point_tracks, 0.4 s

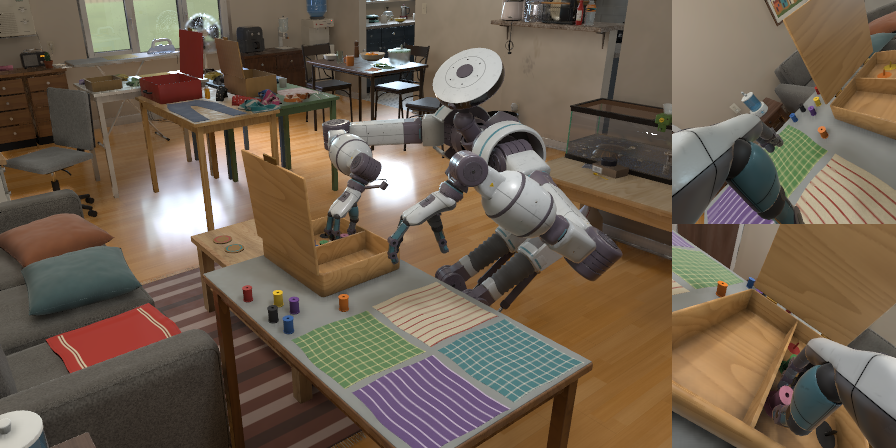R 27 47 2057, 3 92 40, -81 26 -52, 21, tips 22 36 153, 30 79 154, 6 77 154. L 218 71 1575, 3 92 40, 97 -12 22, 119, tips 21 13 152, 30 -130 154, 6 -130 154. Base. Camera 915, -3 -92 -40
0: (342.0, 204.2, 2.009)
1: (347.7, 235.1, 2.068)
2: (338.1, 238.3, 2.047)
3: (0.022, 0.036, 0.153)
4: (0.030, 0.079, 0.154)
5: (0.006, 0.077, 0.154)
10: (419.2, 207.7, 1.528)
11: (442.5, 246.6, 1.590)
12: (392.8, 253.6, 1.560)
13: (0.021, 0.013, 0.152)
14: (0.030, -0.130, 0.154)
15: (0.006, -0.130, 0.154)
base: (0.000, 0.000, 0.000)

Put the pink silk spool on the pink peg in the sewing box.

0: (342.0, 204.2, 2.009)
1: (347.9, 235.0, 2.069)
2: (337.8, 238.4, 2.046)
3: (0.022, 0.035, 0.153)
4: (0.030, 0.080, 0.155)
5: (0.006, 0.078, 0.154)
10: (419.2, 207.7, 1.528)
11: (442.4, 246.6, 1.590)
12: (392.8, 253.7, 1.560)
